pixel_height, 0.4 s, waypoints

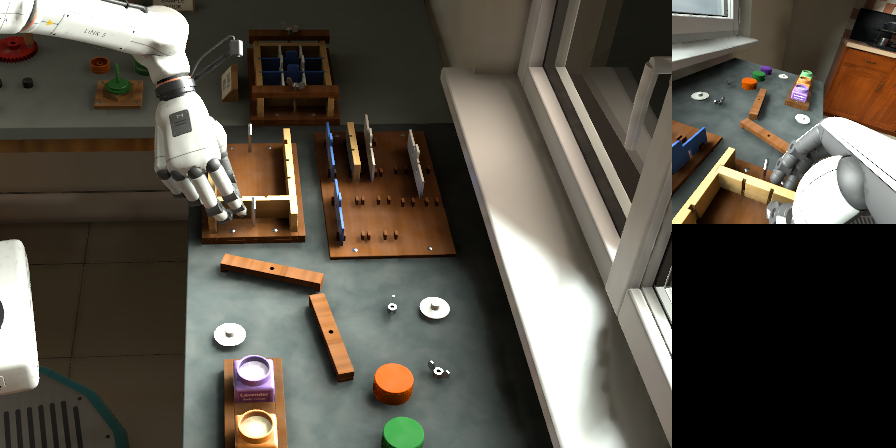R -116 1087 1306, 38 92 1, 5 -1 -100, 20, tips 21 45 176, 34 87 179, 9 87 178, -14 58 87, -31 55 79. Base. Camera 1131, 4 65 76, 100 -5 0

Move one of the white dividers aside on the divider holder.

R230184079500500500499t500500500i500501500m500500500r500500506l501500505 B500500500
